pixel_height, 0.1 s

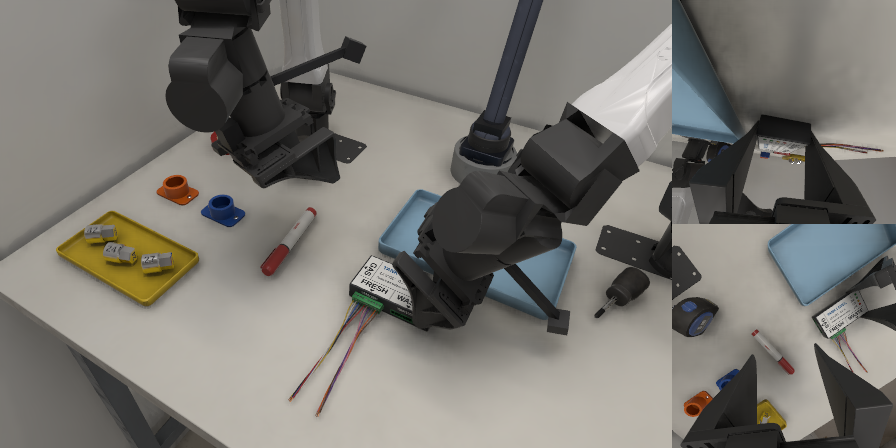R -26 373 519, 27 96 1, 59 -15 -80, 75. L 117 494 389, -54 78 31, -49 0 -87, 60. Camera 511, 0 68 74, 100 0 0

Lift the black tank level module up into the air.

R315162138500501500494 L431303017500500500490
